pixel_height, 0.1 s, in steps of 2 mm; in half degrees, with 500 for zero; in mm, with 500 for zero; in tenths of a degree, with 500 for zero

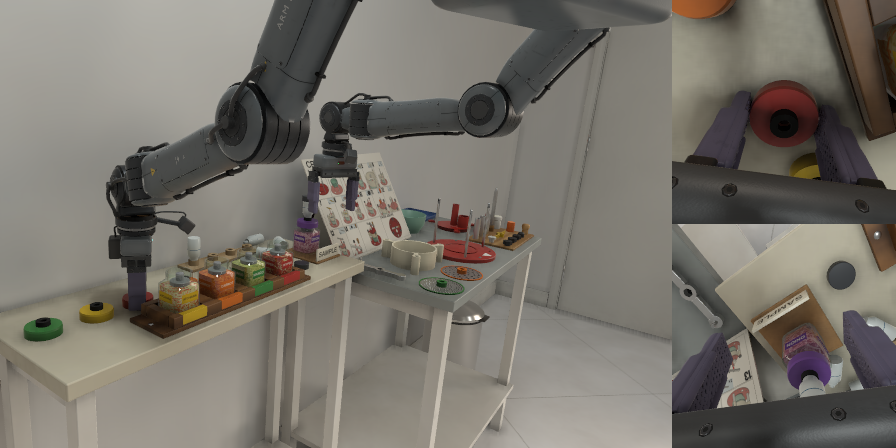R 10 258 1198, 0 100 0, -85 0 -53, 94. L -337 385 882, 0 100 0, 33 0 -94, 55. Base. Camera 1220, 2 24 97, 100 -7 0

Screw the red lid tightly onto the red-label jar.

R331205481 L137295418500500500464 B500500500
